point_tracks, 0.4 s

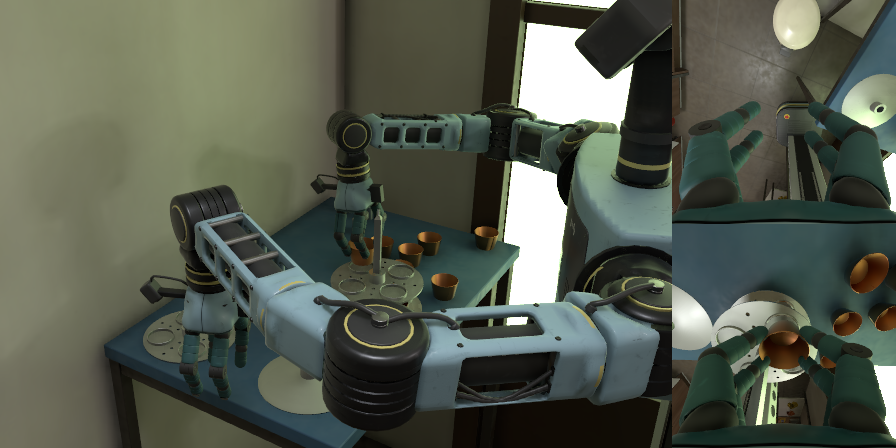R 49 39 1465, 12 91 39, 48 -40 78, 31, tips 19 -24 130, 19 24 130, -19 24 130, -19 -24 130. L -151 190 1014, 0 90 45, 19 -44 88, 49, tips 19 33 131, 19 -32 131, -19 -32 131, -19 32 131. Base. Camera 825, 0 -89 -45
0: (354.1, 183.8, 1.418)
1: (354.9, 249.8, 1.445)
2: (367.4, 238.4, 1.485)
3: (0.019, -0.024, 0.130)
4: (0.019, 0.024, 0.130)
5: (-0.019, 0.024, 0.130)
6: (-0.019, -0.024, 0.130)
10: (211.3, 290.4, 0.960)
11: (226.3, 354.7, 1.044)
12: (209.1, 386.8, 0.984)
13: (0.019, 0.033, 0.131)
14: (0.019, -0.032, 0.131)
15: (-0.019, -0.032, 0.131)
16: (-0.019, 0.032, 0.131)
base: (0.000, 0.000, 0.000)

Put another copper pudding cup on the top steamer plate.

0: (354.1, 191.0, 1.423)
1: (356.1, 255.0, 1.455)
2: (365.3, 247.0, 1.483)
3: (0.019, -0.018, 0.129)
4: (0.019, 0.013, 0.127)
5: (-0.019, 0.015, 0.128)
6: (-0.019, -0.013, 0.127)
10: (211.6, 290.2, 0.961)
11: (226.4, 354.6, 1.044)
12: (209.2, 386.7, 0.984)
13: (0.019, 0.032, 0.131)
14: (0.019, -0.033, 0.131)
15: (-0.019, -0.033, 0.131)
16: (-0.019, 0.033, 0.131)
